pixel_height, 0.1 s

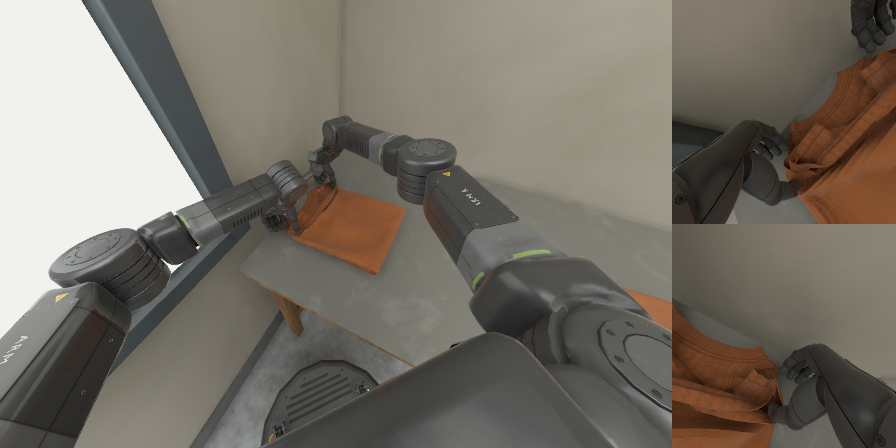R -25 529 630, 25 96 -7, -74 24 63, 45, tips 15 17 124, 21 77 125, 4 77 125, -12 77 122, -28 79 109. L -131 529 420, 18 97 -15, 74 -24 -63, 44, tips 15 -17 125, 21 -76 125, 4 -76 126, -13 -76 122, -28 -79 109. Base. Head -22 48. Camera 572, 1 77 63, 100 -2 0

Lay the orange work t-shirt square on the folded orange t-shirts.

R325180044501500502500t500500500i500500500m500500500r500500500l500500500 L287226044501500502501t500500500i500500501m500500500r500500500l500500500 B500500500
